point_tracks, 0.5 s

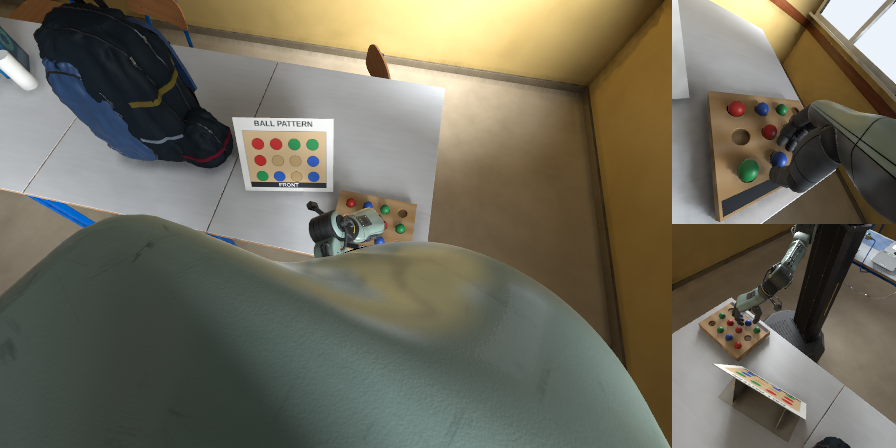R 76 30 974, 0 41 91, 85 -49 22, 37, tips 19 28 149, 31 83 149, 8 84 150, -14 49 75. Camera 1717, 0 -41 -91
0: (363.2, 215.8, 0.864)
1: (352.3, 237.8, 0.967)
2: (367.9, 228.5, 0.980)
3: (0.019, 0.028, 0.149)
4: (0.031, 0.083, 0.149)
5: (0.008, 0.084, 0.150)
6: (-0.014, 0.049, 0.075)

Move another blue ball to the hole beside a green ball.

0: (381.5, 215.7, 0.840)
1: (368.4, 238.3, 0.943)
2: (384.1, 228.8, 0.956)
5: (0.008, 0.084, 0.149)
6: (-0.014, 0.048, 0.079)
